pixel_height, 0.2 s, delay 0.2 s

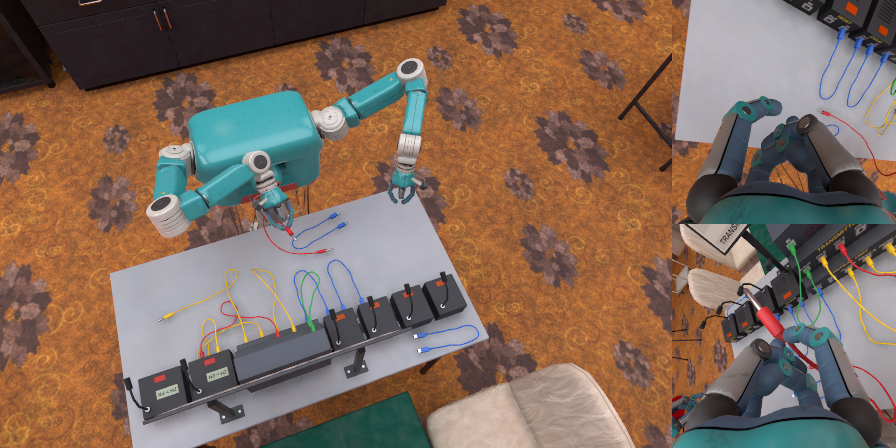R -138 1267 659, 39 66 -64, -34 75 57, 0, tips 0 18 95, 8 0 122, 0 -16 67, -7 0 121. L 238 1370 813, -4 91 -41, -9 -41 -91, 0, tips 0 -18 95, 12 0 123, 0 16 67, -12 0 123. Base. Camera 1659, 1 88 47, 100 -1 0

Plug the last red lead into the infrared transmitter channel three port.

R264247309523522511500t500506490i490500493m500500508r509500495 L399200289t500495490i500500499m500500508r501500499 B500500500
